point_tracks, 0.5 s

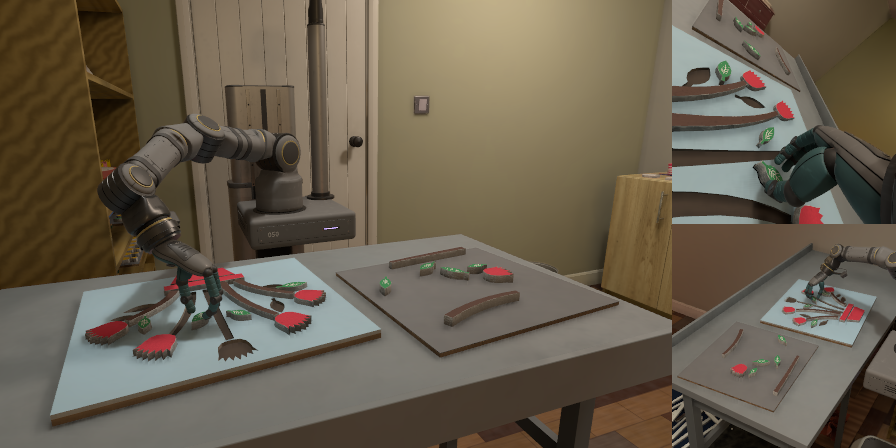R -216 134 666, 1 97 24, 94 7 -34, 21, tips 12 23 104, 18 56 105, 3 57 105. Base. Camera 329, -2 -97 -24
0: (192.1, 234.3, 0.637)
1: (188.6, 305.3, 0.673)
2: (210.1, 309.0, 0.659)
3: (0.012, 0.023, 0.104)
4: (0.018, 0.056, 0.105)
5: (0.003, 0.057, 0.105)
base: (0.000, 0.000, 0.000)

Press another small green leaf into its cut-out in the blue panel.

0: (183.9, 233.9, 0.645)
1: (180.4, 304.1, 0.681)
2: (202.5, 307.9, 0.666)
3: (0.012, 0.022, 0.104)
4: (0.018, 0.057, 0.105)
